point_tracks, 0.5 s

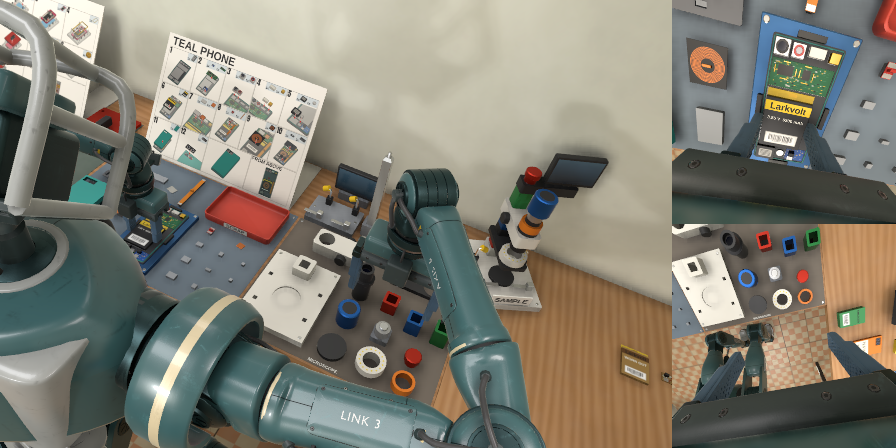R 83 107 790, -14 69 71, 91 38 -19, 110. L -410 13 1121, -14 70 71, 90 38 -20, 55. Base. Camera 1675, 14 -69 -71
0: (408.8, 241.1, 0.705)
1: (350.5, 277.2, 0.802)
2: (430.5, 311.9, 0.777)
10: (136.1, 187.5, 1.036)
11: (157.9, 236.0, 1.113)
12: (128.7, 222.5, 1.128)
base: (0.000, 0.000, 0.000)

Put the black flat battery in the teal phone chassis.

10: (135.3, 187.9, 1.037)
11: (156.1, 235.8, 1.115)
12: (129.0, 223.4, 1.128)
